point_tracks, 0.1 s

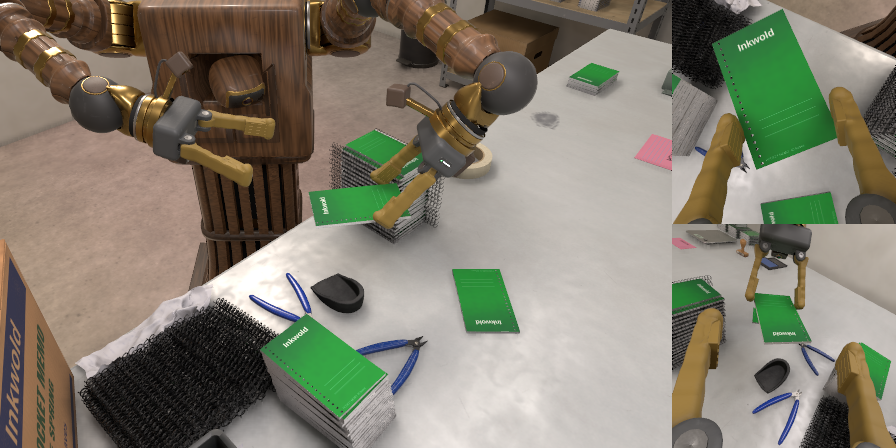R -107 -98 720, 96 27 3, -16 63 -76, 100. L 67 -39 746, -62 60 51, 1 -64 77, 76. Camera 1367, 0 -77 -64
0: (165.1, 123.1, 0.716)
1: (265.2, 126.1, 0.765)
2: (240.7, 174.5, 0.674)
10: (448.3, 134.3, 0.685)
11: (382.4, 173.8, 0.783)
12: (386.5, 216.5, 0.709)

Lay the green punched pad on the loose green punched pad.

0: (150.4, 108.5, 0.705)
1: (252.8, 112.4, 0.755)
2: (226.5, 159.8, 0.664)
10: (468.3, 136.7, 0.688)
11: (396.7, 184.3, 0.771)
12: (415.1, 223.2, 0.705)
